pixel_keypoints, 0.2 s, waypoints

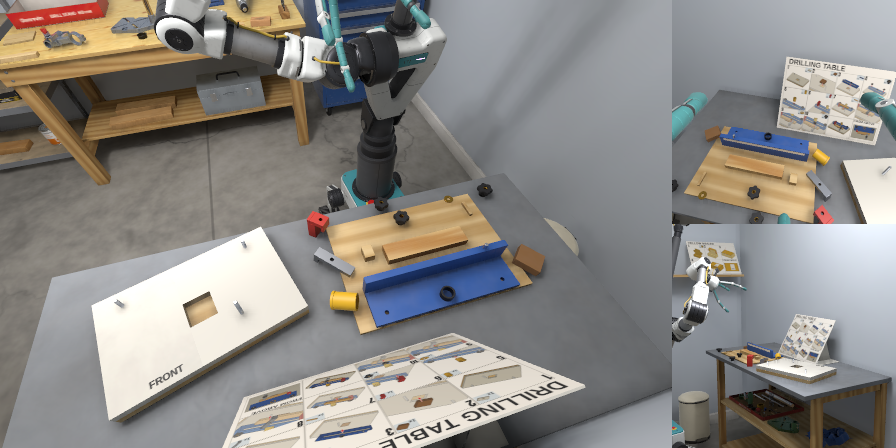R 54 -284 525, 37 93 -7, -90 37 21, 175, tips 0 -96 200, 83 48 200, -83 48 200. Base. Camera 654, -2 -61 -79

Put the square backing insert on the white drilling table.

R486169465573209436471319507 B500500500
